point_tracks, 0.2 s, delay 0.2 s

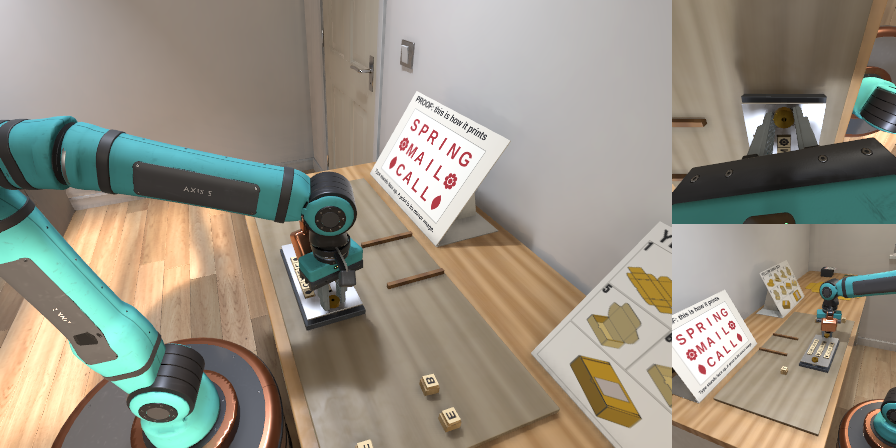R -6 149 718, 2 81 58, -85 33 -42, 26. Camera 1419, -2 -81 -58
0: (330.0, 251.9, 0.648)
1: (341.8, 293.6, 0.728)
2: (321.9, 303.3, 0.709)

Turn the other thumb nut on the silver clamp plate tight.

0: (330.0, 251.8, 0.649)
1: (339.6, 301.5, 0.711)
2: (324.2, 295.2, 0.726)
